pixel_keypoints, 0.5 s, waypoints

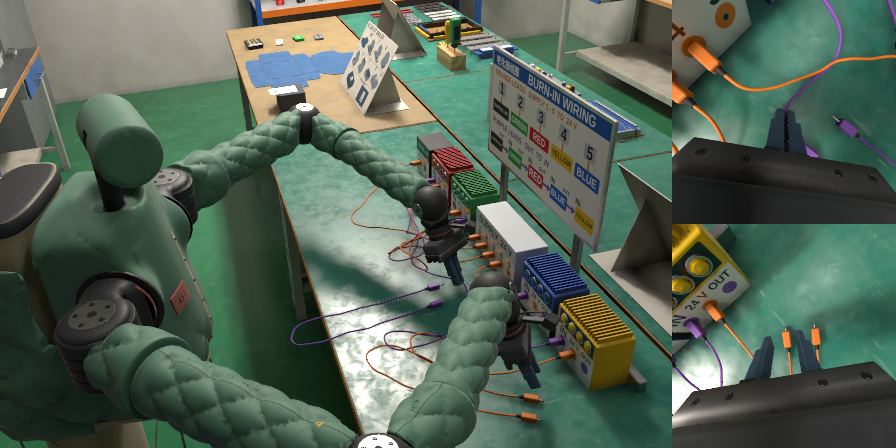R 388 296 1287, 47 80 37, -23 52 -82, 31. L 305 140 1647, 36 91 21, -70 41 -58, 3. Camera 1024, -7 -85 -52

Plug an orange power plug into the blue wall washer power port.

R672656500 L604518501614589496626575506
